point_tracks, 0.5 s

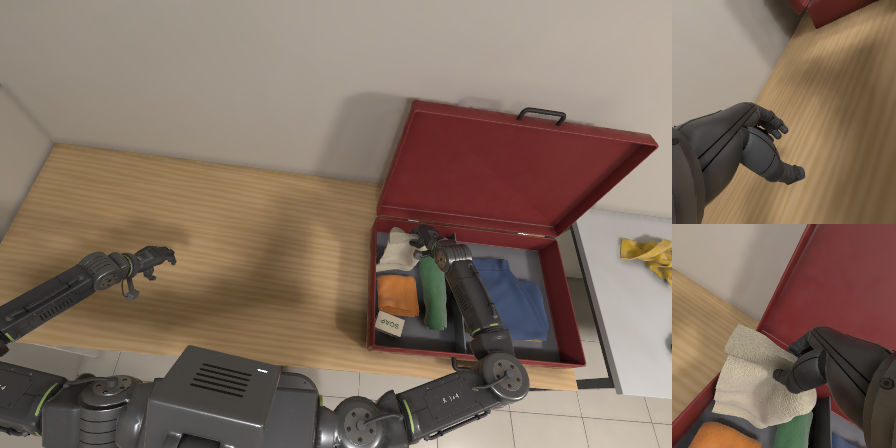R 234 53 1078, -34 34 88, 7 -92 38, 3, tips 14 36 103, 17 52 107, 3 49 106, -11 43 103, -23 43 92. L -495 130 1004, -12 45 89, -62 67 -42, 50, tips 12 -8 105, 18 -70 105, 3 -70 105, -11 -71 102, -23 -73 92. Base. Camera 1965, 12 -44 -89
0: (434.2, 227.7, 0.972)
1: (411.2, 243.9, 1.073)
2: (411.1, 237.0, 1.082)
3: (0.014, 0.036, 0.103)
4: (0.017, 0.052, 0.107)
5: (0.003, 0.049, 0.106)
6: (-0.011, 0.043, 0.103)
7: (-0.023, 0.043, 0.092)
10: (146.7, 252.8, 0.898)
11: (151.5, 277.3, 0.989)
12: (171.7, 259.7, 1.019)
13: (0.012, -0.008, 0.105)
14: (0.018, -0.070, 0.105)
15: (0.003, -0.070, 0.105)
16: (-0.011, -0.071, 0.102)
17: (-0.023, -0.073, 0.092)
base: (0.000, 0.000, 0.000)

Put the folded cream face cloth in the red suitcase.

0: (430.4, 223.6, 1.006)
1: (408.9, 238.8, 1.109)
2: (408.9, 232.9, 1.116)
3: (0.017, 0.061, 0.088)
4: (0.016, 0.029, 0.097)
5: (0.004, 0.038, 0.101)
6: (-0.010, 0.041, 0.102)
7: (-0.023, 0.044, 0.092)
10: (146.7, 252.8, 0.897)
11: (151.5, 277.3, 0.989)
12: (171.7, 259.7, 1.019)
17: (-0.023, -0.072, 0.092)
